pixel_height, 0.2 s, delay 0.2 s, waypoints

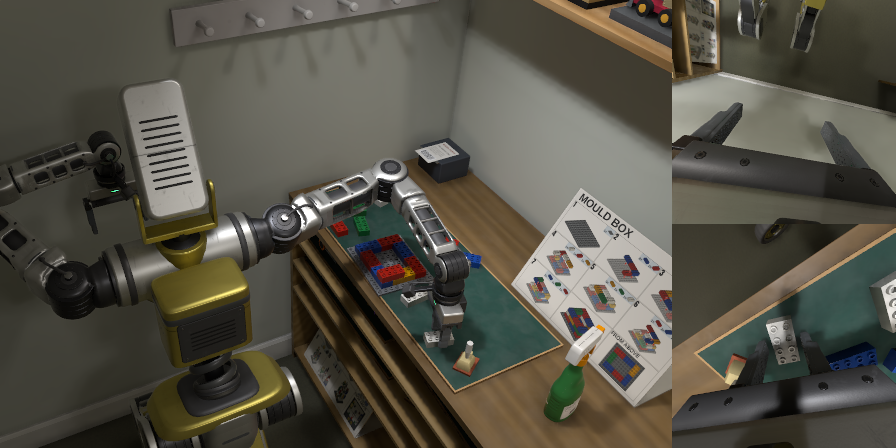R 275 1182 1073, 0 100 0, -17 0 99, 46. L -487 1041 1285, 0 100 0, -89 0 -46, 110. Base. Camera 1216, 2 63 78, 100 -3 0

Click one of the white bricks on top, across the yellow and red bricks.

R438335027500499501500 L119220175 B500500500
